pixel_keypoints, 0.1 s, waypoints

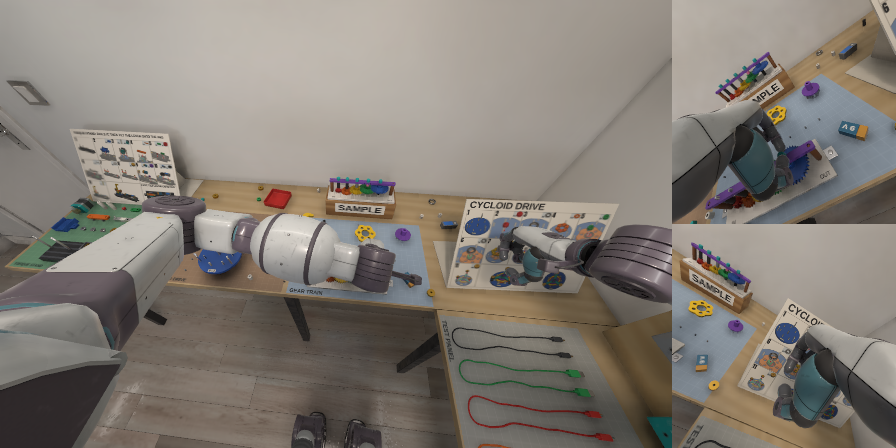R 424 106 559, 0 64 77, 14 -76 64, 11, tips 24 36 133, 26 80 135, 9 54 93. L 107 145 704, 0 64 77, -10 77 -64, 0, tips 24 -44 133, 27 -73 136, 9 -55 82. Base. Head 9 50. Camera 708, 0 -64 -76

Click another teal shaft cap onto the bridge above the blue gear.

R701519500670572496665552504t500500500i500500500m500500500 L537536505532572504532564504t500497498i501503498m500500500 B500500500
